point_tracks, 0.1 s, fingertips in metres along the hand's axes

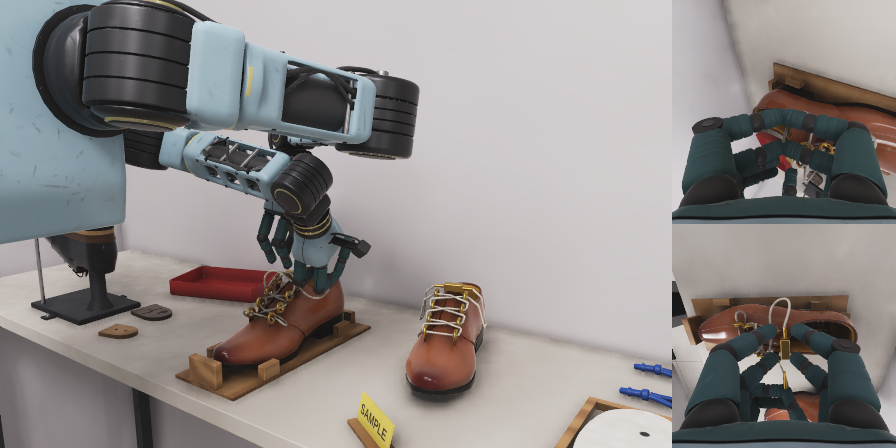R -87 57 1005, -9 97 23, 62 -13 77, 14, tips 19 -15 131, 19 15 131, -19 14 131, -19 -14 131. L -13 87 965, 15 64 75, -48 71 -51, 0, tips 19 4 110, 19 -6 111, -19 -6 110, -19 5 109. Base. Camera 396, -2 -98 -18
0: (289.7, 187.9, 0.977)
1: (278.3, 257.3, 0.992)
2: (291.6, 253.9, 1.018)
3 thumb: (0.019, -0.015, 0.131)
4 index: (0.019, 0.015, 0.131)
5 middle: (-0.019, 0.014, 0.131)
6 ring: (-0.019, -0.014, 0.131)
10: (314.0, 229.7, 0.875)
11: (324.1, 279.6, 0.960)
12: (329.9, 270.5, 0.971)
13 thumb: (0.019, 0.004, 0.110)
14 index: (0.019, -0.006, 0.111)
15 middle: (-0.019, -0.006, 0.110)
16 ring: (-0.019, 0.005, 0.109)
base: (0.000, 0.000, 0.000)

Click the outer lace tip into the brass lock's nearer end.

0: (281.6, 191.1, 0.988)
1: (269.1, 258.6, 1.009)
2: (281.9, 254.9, 1.035)
5 middle: (-0.019, 0.015, 0.131)
6 ring: (-0.019, -0.015, 0.131)
10: (316.0, 231.5, 0.880)
11: (323.8, 284.4, 0.960)
12: (330.1, 275.7, 0.971)
13 thumb: (0.019, -0.005, 0.102)
14 index: (0.019, 0.009, 0.098)
15 middle: (-0.019, 0.007, 0.100)
16 ring: (-0.019, -0.009, 0.099)
